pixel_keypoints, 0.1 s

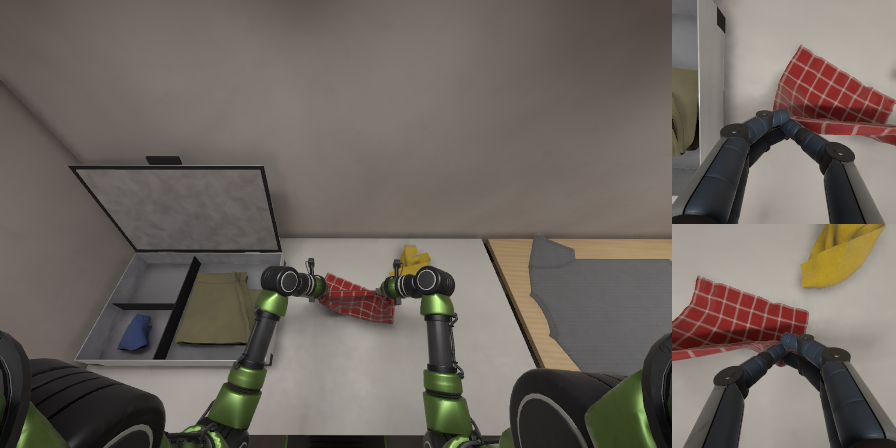R 175 230 837, 0 38 93, 100 1 0, 0, tips 0 -7 146, 12 5 147, -12 5 147. L -68 226 839, 0 38 93, 100 1 -1, 0, tips 0 6 146, 12 -3 147, -12 -4 147. Base. Head 0 52. Camera 989, 0 -62 -79

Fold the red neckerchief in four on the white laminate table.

R559594501547602501555602501t500515493i500489495m500489495 L474595498481602499475602498t500484492i500513494m500512494 B500500500
